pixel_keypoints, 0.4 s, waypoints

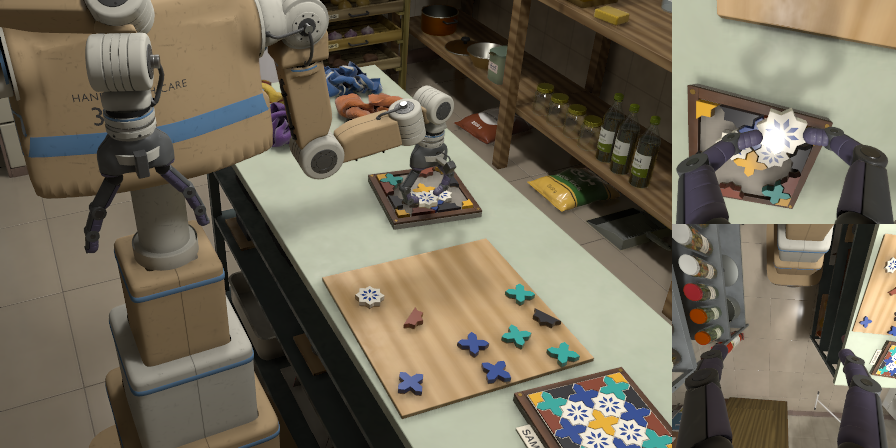R -247 7 1037, 0 82 58, 91 -24 34, 126, tips 0 -74 146, 0 74 147. L 201 -55 1774, 0 82 57, -85 30 -43, 42, tips 0 28 131, 0 -30 131. Base. Camera 1843, 0 -82 -58

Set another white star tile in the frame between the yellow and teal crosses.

R300388500 L577365544567436545583428541t500492497i500511496 B500500500
